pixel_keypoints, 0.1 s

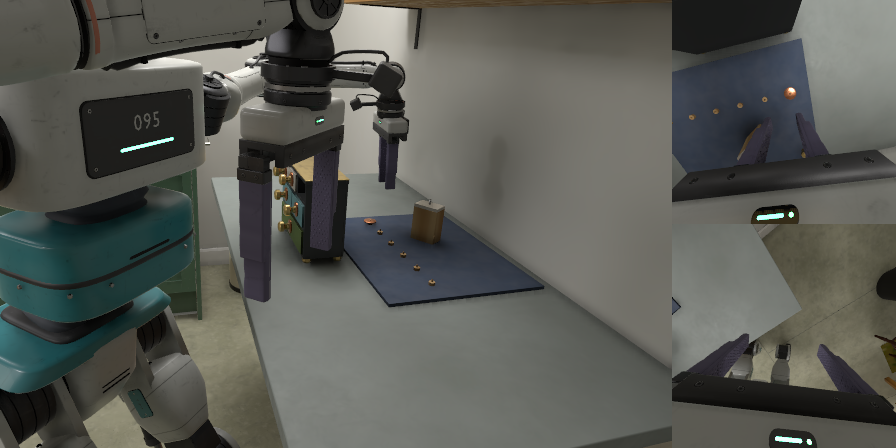R -46 39 551, -6 93 36, -41 31 -86, 128. L 129 -110 1314, -1 91 41, -22 -40 89, 45. Base. Camera 497, 6 -93 -36

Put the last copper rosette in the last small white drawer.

R459388500486518500419595500 L541386527536447523538459522 B500500500
